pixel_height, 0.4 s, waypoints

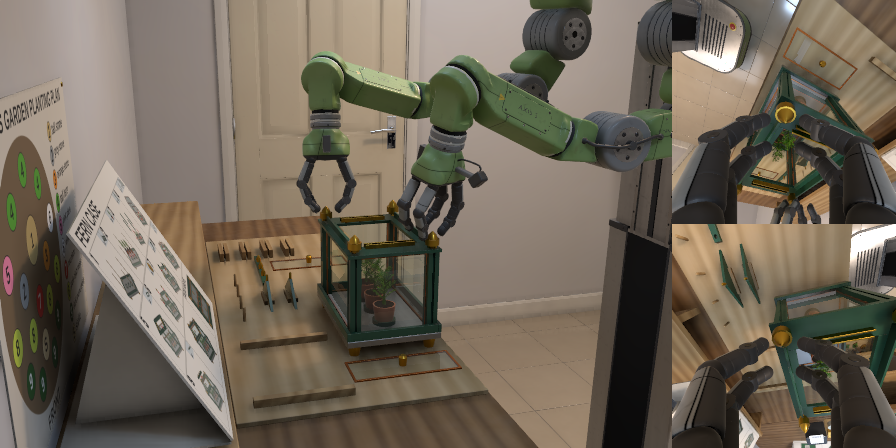R -19 318 1261, 1 98 -19, 100 0 5, 31, tips 19 -24 147, 18 23 147, -18 21 146, -18 -21 146. L 155 319 1111, -16 97 19, -76 0 -65, 31, tips 18 24 146, 18 -23 146, -18 -22 146, -18 22 146. Base. Camera 550, 0 27 96, 100 1 0

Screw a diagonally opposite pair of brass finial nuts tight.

R331203233491422496501t500500500i500500500m500502500r500498500 L424230224504474504501t500500501i500501500m500498500r500502500 B500500500
